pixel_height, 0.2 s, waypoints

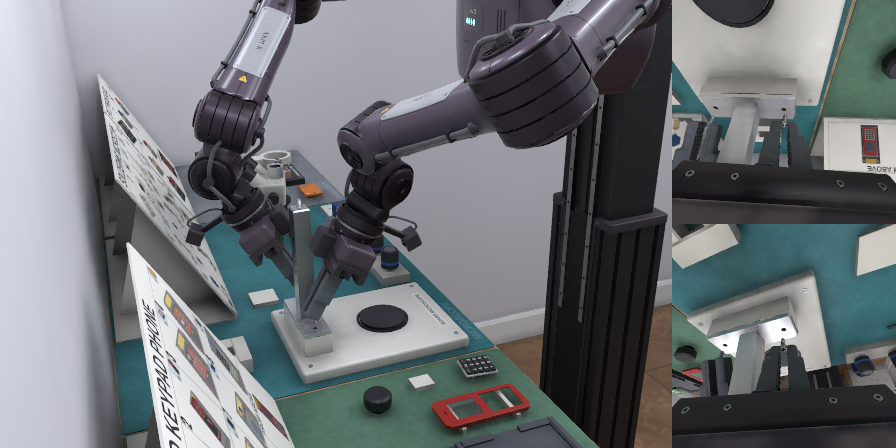R -78 501 971, 50 86 3, -7 0 100, 8. L -54 505 890, -48 87 -12, 24 0 -97, 8. Base. Camera 595, -2 39 92, 100 4 0

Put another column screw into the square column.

R298280090500500500492 L313306090500500500492 B500500500
